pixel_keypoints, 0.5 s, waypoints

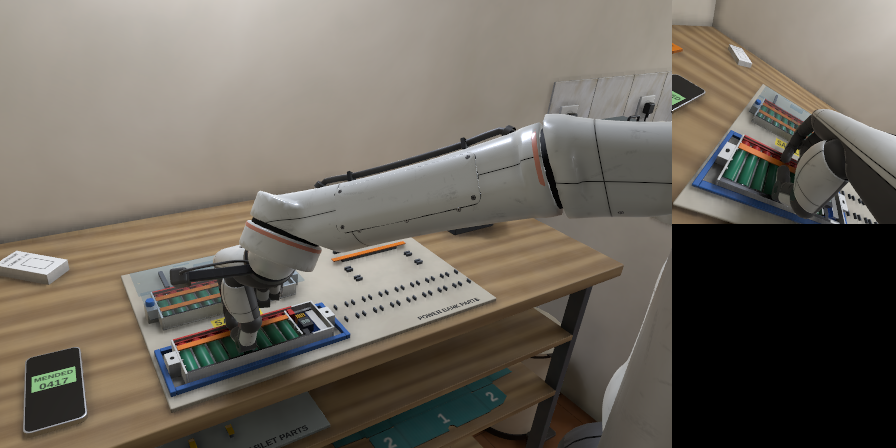R -149 166 801, -10 86 49, -37 -49 79, 0, tips 24 51 154, 26 80 156, 9 63 91, -14 60 81, -31 58 74. Base. Camera 1360, 4 -89 -45

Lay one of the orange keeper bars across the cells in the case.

R401558497401665494399649499t501503501i500499501m499499514r500497512l501497511 B500500500
